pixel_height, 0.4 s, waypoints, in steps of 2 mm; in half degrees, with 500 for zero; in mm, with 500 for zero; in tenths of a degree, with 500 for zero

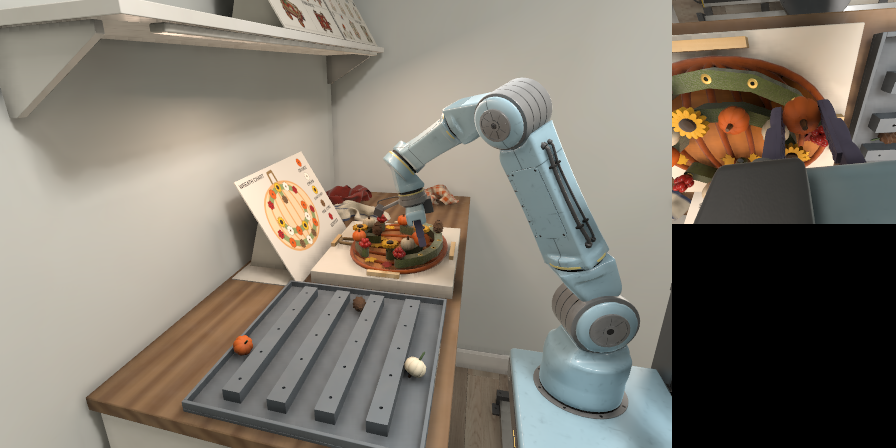R 200 393 982, 23 97 -9, -16 -5 -99, 34. Base. Camera 1363, -1 34 94, 100 4 0

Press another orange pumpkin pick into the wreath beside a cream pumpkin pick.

R421237483500501499490 B500500500
